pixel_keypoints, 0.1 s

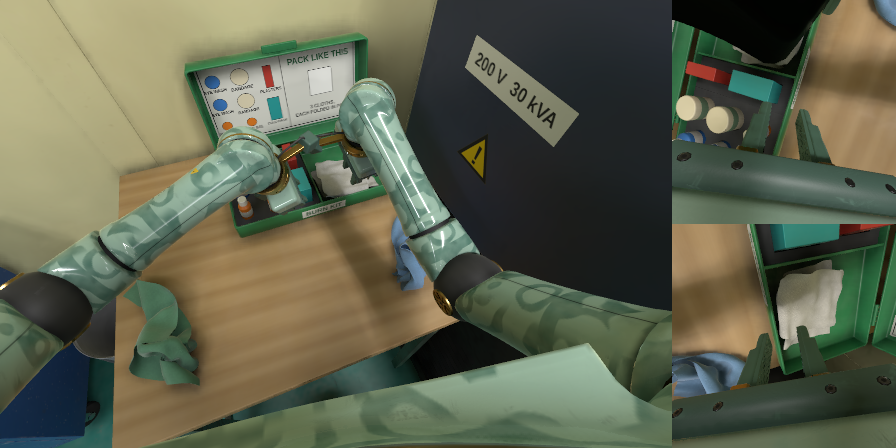R 34 -112 653, -7 27 96, -40 -89 22, 30. L -80 -67 629, 23 10 97, 40 90 -19, 30. Base. Head -11 56. Camera 617, 0 -56 -83

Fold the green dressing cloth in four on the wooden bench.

R522377499519435499510406499 L436428499 B479501536 E500500
